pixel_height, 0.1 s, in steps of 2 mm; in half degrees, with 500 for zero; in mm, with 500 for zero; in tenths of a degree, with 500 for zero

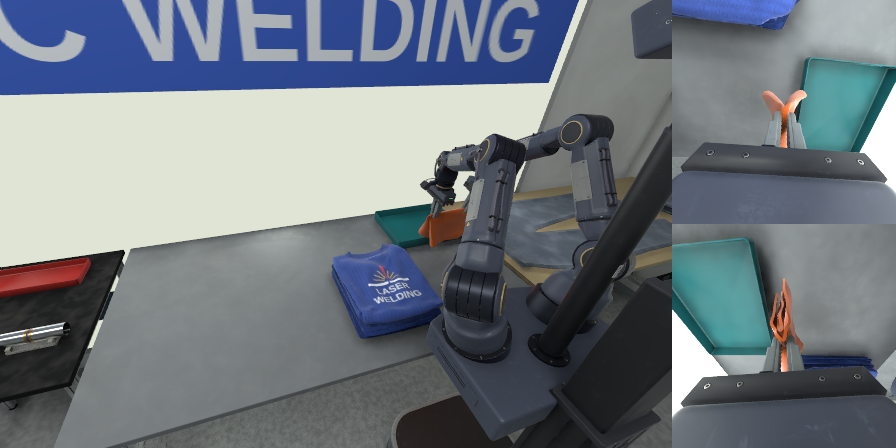R 540 601 1078, -30 95 -1, 31 8 -95, 8. L 400 602 1031, -3 100 9, -31 -9 95, 7. Base. Camera 1614, 2 54 84, 100 -3 0

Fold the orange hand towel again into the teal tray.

R465208507500500500497 L433213506500500500498 B500500500
